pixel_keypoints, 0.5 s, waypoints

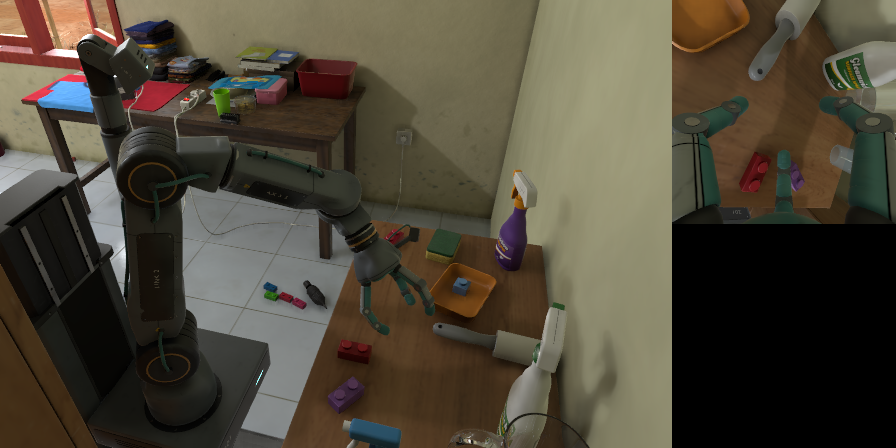R 133 164 916, 52 84 13, -23 29 -93, 89, tips 0 -53 147, 46 26 147, -46 26 147. Camera 770, 0 -81 -59

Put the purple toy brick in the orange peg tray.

R482619423525689416500739405t500500500i500501500m499500500
